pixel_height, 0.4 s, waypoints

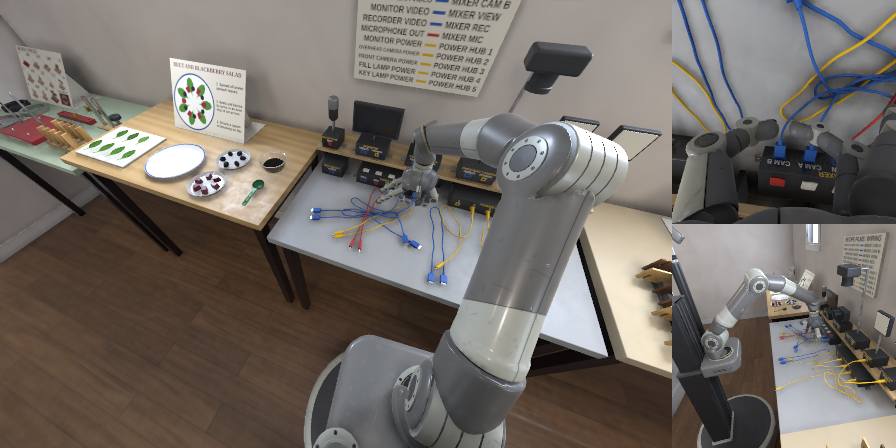R 292 651 610, 9 100 2, -94 7 33, 12, tips 0 -19 157, 30 124 157, 0 17 160, -30 125 157. Base. Head 16 52. Camera 701, 0 79 62, 100 0 0

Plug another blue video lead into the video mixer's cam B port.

R413197046502497525499t500500500i500501500m500500500r500500500 B500500500 E500500
